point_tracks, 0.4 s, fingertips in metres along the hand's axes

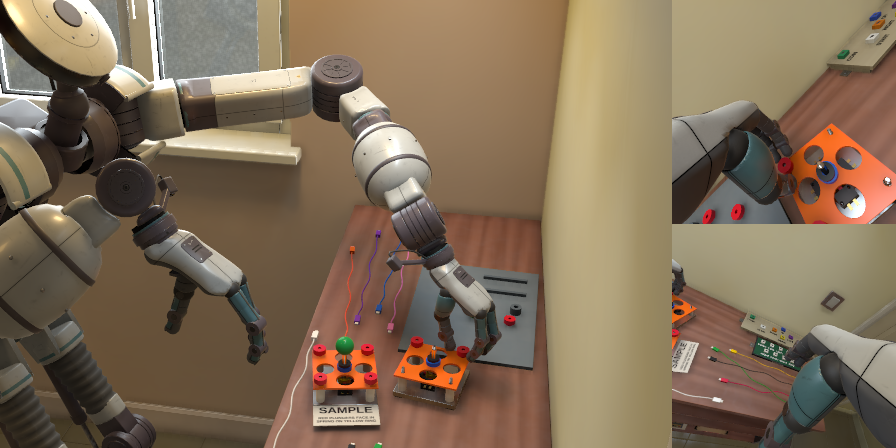R -177 162 1322, -1 89 45, 92 19 -35, 119, tips 21 -14 152, 30 130 154, 6 130 155. L 242 234 1734, -1 90 45, -86 -24 46, 28, tips 22 -34 153, 33 -82 154, 9 -82 154. Base. Camera 1059, 1 -89 -45
0: (209.5, 261.9, 1.268)
1: (173.2, 322.9, 1.347)
2: (255.9, 344.8, 1.297)
3 thumb: (0.021, -0.014, 0.152)
4 index: (0.030, 0.130, 0.154)
5 middle: (0.006, 0.130, 0.155)
10: (466.0, 291.3, 1.680)
11: (450.0, 341.5, 1.745)
12: (473.0, 349.0, 1.722)
13 thumb: (0.022, -0.034, 0.153)
14 index: (0.033, -0.082, 0.154)
15 middle: (0.009, -0.082, 0.154)
base: (0.000, 0.000, 0.000)

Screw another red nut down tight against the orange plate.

0: (209.5, 261.6, 1.268)
1: (173.3, 322.7, 1.347)
2: (256.0, 344.6, 1.297)
10: (465.2, 292.5, 1.678)
11: (448.8, 347.2, 1.730)
12: (473.1, 345.2, 1.736)
15 middle: (0.009, -0.083, 0.154)
